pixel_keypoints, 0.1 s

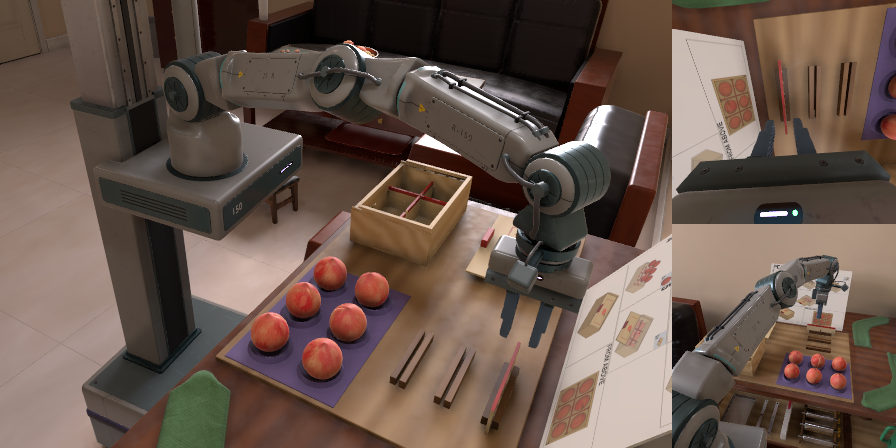R 239 138 731, -3 84 55, -87 -29 39, 26. Camera 1401, 4 -84 -54

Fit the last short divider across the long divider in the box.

R702557508699676508663656507
